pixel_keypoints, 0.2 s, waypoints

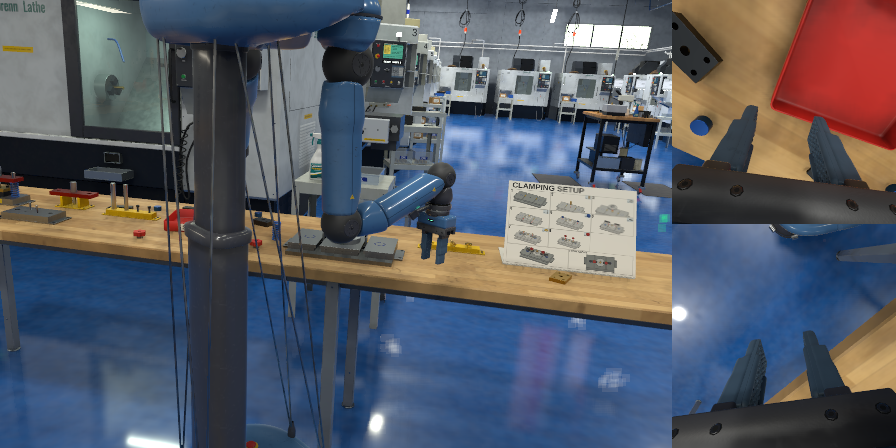R 265 90 1494, -5 96 27, -67 -23 71, 38. L -429 -128 2149, -5 96 27, -98 0 -20, 52. Base. Camera 600, 5 -96 -27

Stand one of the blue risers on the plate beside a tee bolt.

R600484500604552500587543500 L391405500382450500400450500 B479529463
